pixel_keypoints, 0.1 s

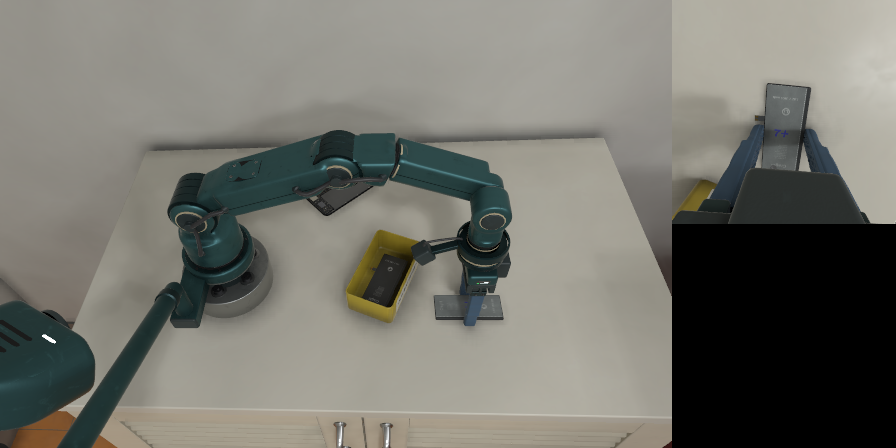R 210 128 808, 8 63 77, -4 77 -63, 44. Camera 732, -8 -63 -77

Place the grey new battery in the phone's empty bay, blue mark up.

R641548493627591492632638496
